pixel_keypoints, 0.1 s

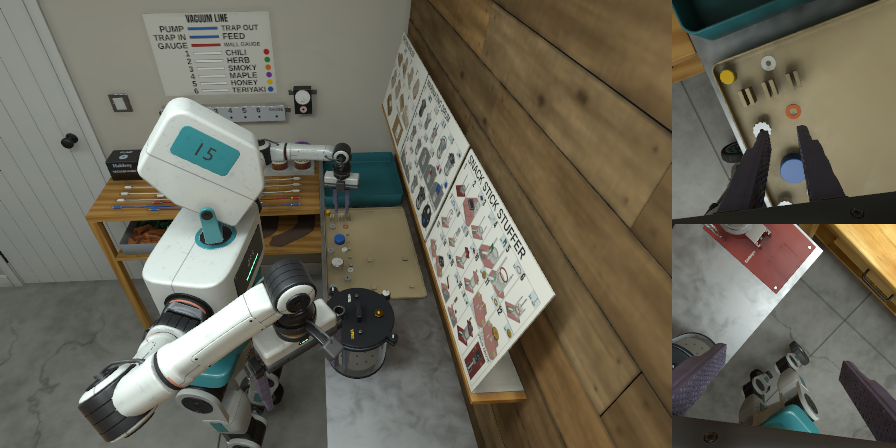R -62 282 746, 1 75 66, -81 39 -44, 128. L 23 -59 1658, 0 76 65, 99 9 -12, 30. Base. Camera 1997, -1 -75 -66

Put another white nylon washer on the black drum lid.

R460674500 L505437529511474528500472528 B500500500
